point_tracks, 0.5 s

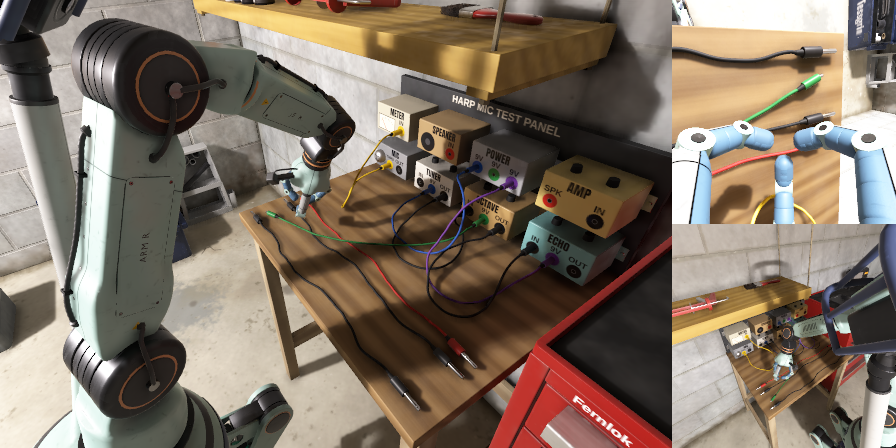R -84 -48 873, -29 55 79, 6 -81 59, 21, tips 0 -19 132, 16 9 133, -16 9 133. Base. Camera 535, -6 -80 -60
0: (311.6, 169.3, 0.779)
1: (298.6, 209.7, 0.861)
2: (300.6, 196.1, 0.885)
3: (0.000, -0.019, 0.132)
4: (0.016, 0.009, 0.133)
5: (-0.016, 0.009, 0.133)
base: (0.000, 0.000, 0.000)

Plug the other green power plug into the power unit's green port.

0: (310.4, 172.7, 0.783)
1: (293.0, 210.6, 0.865)
2: (297.6, 197.3, 0.890)
5: (-0.017, 0.009, 0.133)
